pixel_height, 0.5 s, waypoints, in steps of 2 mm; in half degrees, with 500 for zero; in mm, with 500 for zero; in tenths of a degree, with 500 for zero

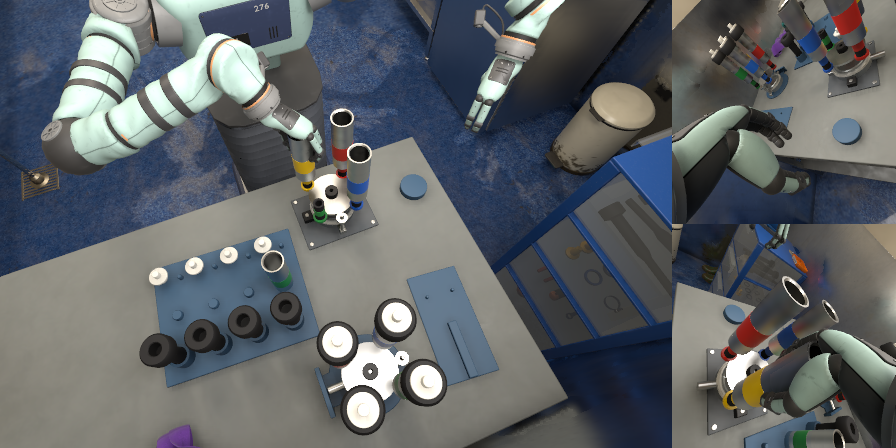R -76 576 423, 1 100 0, 91 -1 -42, 33, tips 12 16 104, 20 61 105, 5 62 104. L 264 575 501, 0 100 0, 42 0 91, 43, tips 13 -11 104, 20 -67 105, 5 -67 105. Base. Camera 1578, -2 91 42, 100 2 0

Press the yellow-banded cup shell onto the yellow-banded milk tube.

R301151499501500502486t500507499i500496499m500496499 L476116501500500500501t500500500i500500500m500500500 B500500500
